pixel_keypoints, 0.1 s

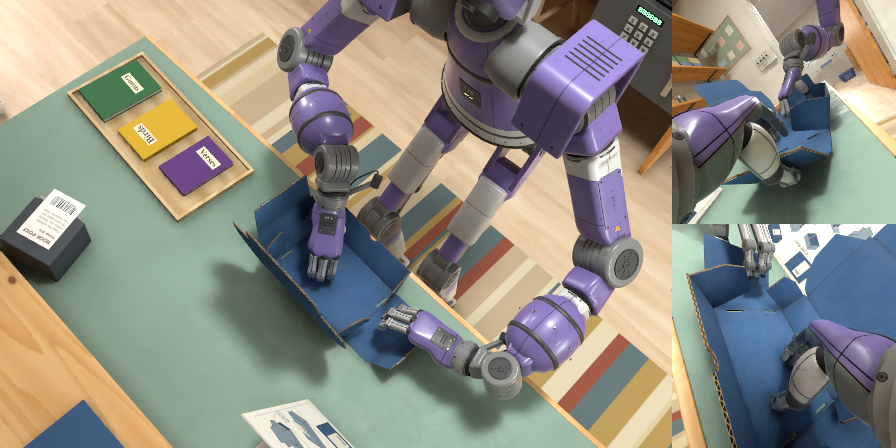R -13 73 1590, -7 50 87, -14 85 -50, 50, tips 12 14 124, 20 79 125, 4 79 125, -13 81 122. L 126 200 1508, -54 10 84, 63 71 32, 52, tips 15 -13 125, 21 -80 126, 4 -80 125, -12 -80 122. Base. Camera 2167, 7 -49 -87

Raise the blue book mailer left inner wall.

R497512508495530509490579507t503500501i501500500m500500501r500499500 L604646493573662493552627494t499500500i500500500m500501500r500500500
